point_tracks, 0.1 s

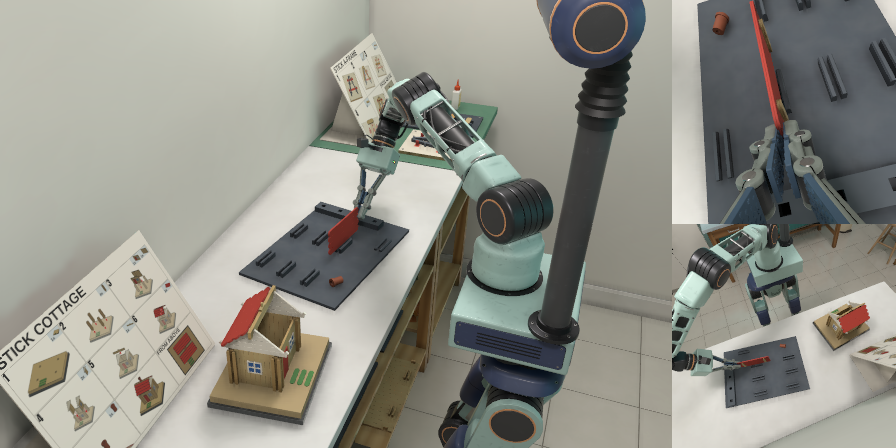R 63 -34 1851, -33 94 -7, -85 -27 45, 3. Base. Camera 1023, 0 -85 -53
0: (373.4, 168.2, 1.859)
1: (362.5, 211.4, 1.846)
2: (355.0, 209.1, 1.856)
base: (0.000, 0.000, 0.000)

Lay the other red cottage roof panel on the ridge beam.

0: (367.3, 168.8, 1.839)
1: (357.6, 212.3, 1.817)
2: (350.9, 210.8, 1.827)
